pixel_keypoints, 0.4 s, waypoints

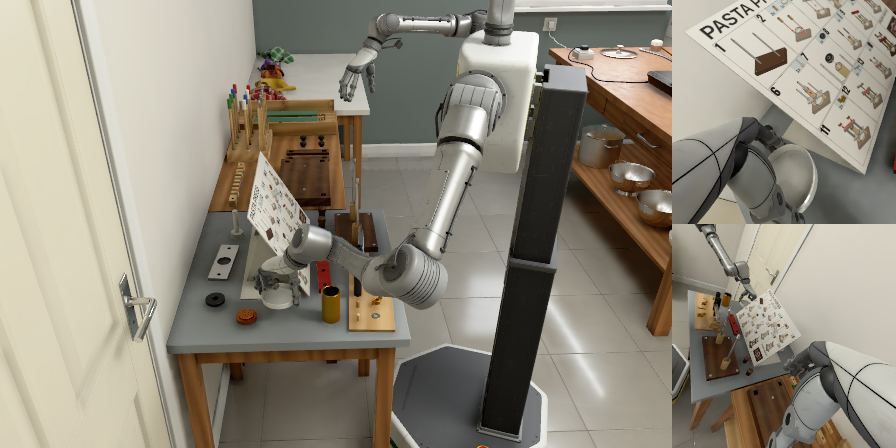R 86 -445 1989, 0 86 51, -75 34 -57, 104, tips 9 -10 133, 25 112 135, 6 113 135, -11 113 131. L -147 185 1536, 0 86 51, 89 24 -40, 89, tips 10 0 134, 25 -107 137, 7 -104 135, -11 -44 65. Base. Camera 1007, 0 -86 -51

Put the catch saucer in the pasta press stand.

R525252500537299500511310500t500500500i500500500m500500500r500500500 L439493465458560469427546464t500488501i500503500m500511500r500499497 B500500500
